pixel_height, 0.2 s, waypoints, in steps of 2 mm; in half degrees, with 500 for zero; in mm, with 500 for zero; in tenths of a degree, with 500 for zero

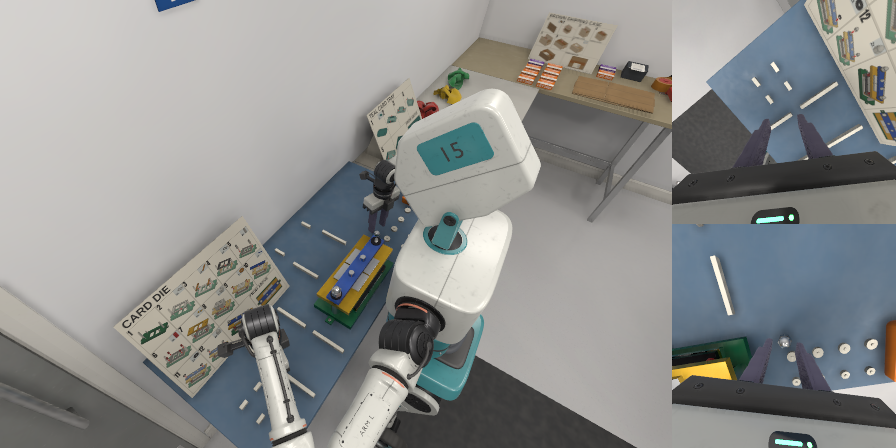R 167 953 832, -1 100 0, 79 1 62, 44. L -140 894 297, 0 100 0, -49 0 87, 50. Base. Camera 1896, 1 75 66, 100 -2 0

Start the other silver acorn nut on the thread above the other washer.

R376225471500503500500 L275367501 B500500500
